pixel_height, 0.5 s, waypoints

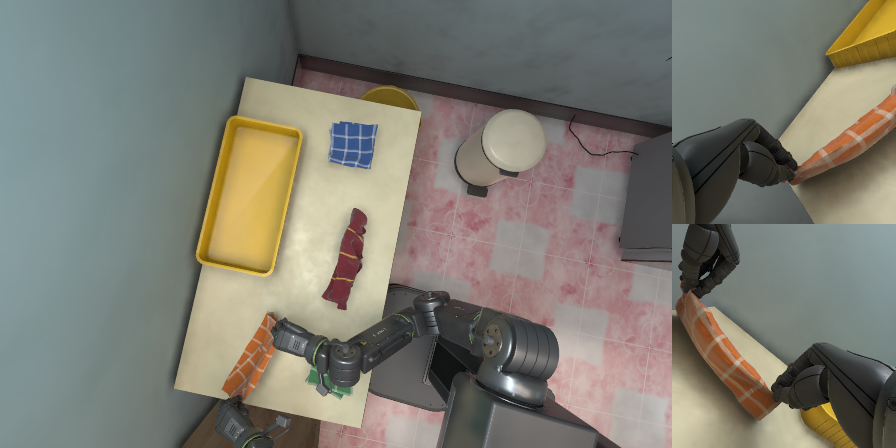R -137 919 -194, -37 92 12, -88 -39 28, 0, tips 12 35 105, 18 41 105, 3 40 106, -11 38 102, -23 40 92. L -235 912 -349, -14 99 7, 86 16 -48, 0, tips 9 -34 105, 19 -38 104, 3 -44 106, -10 -38 102, -23 -40 92. Base. Camera 995, 0 100 8, 100 0 0

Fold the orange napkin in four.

R270323101500481502501t505531483i497481490m501490494r500500500l500500500 L236397108499486497500t505481493i498507496m501507497r500500500l500499500 B500500500
